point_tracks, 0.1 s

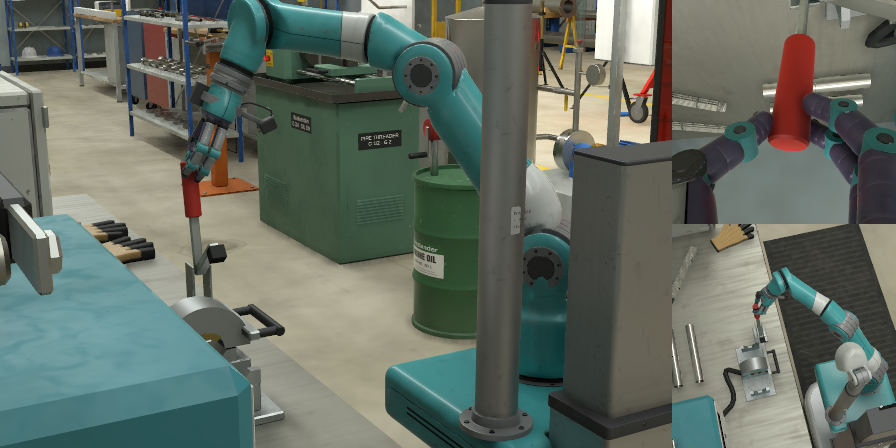R -208 -81 1449, -42 91 6, 36 23 -90, 15, tips 0 -12 119, 10 17 124, -10 17 125. Camera 1433, -1 -97 -25
0: (224.9, 90.7, 1.442)
1: (187.7, 164.8, 1.465)
2: (193.3, 169.0, 1.433)
3: (0.000, -0.012, 0.119)
4: (0.010, 0.017, 0.124)
5: (-0.010, 0.017, 0.125)

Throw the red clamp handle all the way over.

0: (219.5, 98.7, 1.479)
1: (181.7, 171.4, 1.483)
2: (183.9, 172.1, 1.464)
3: (0.000, 0.013, 0.104)
4: (0.010, -0.011, 0.112)
5: (-0.010, -0.010, 0.112)
